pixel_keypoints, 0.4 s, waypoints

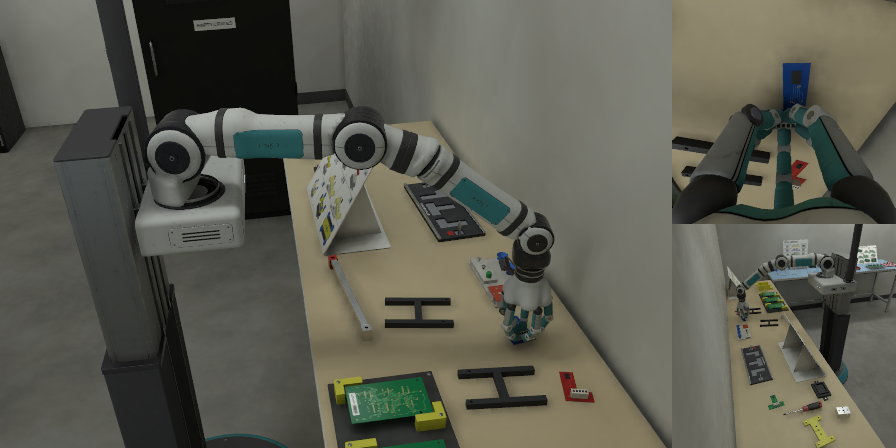R 414 238 1447, 5 87 49, 79 27 -55, 16, tips 0 -12 146, 11 -4 146, 13 17 146, -8 12 147, -22 -8 146. Base. Camera 977, -5 -87 -50

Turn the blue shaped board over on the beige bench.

R691576489680641487690645492t500509494i487505491m490489493r510486490l514506493 B500500500
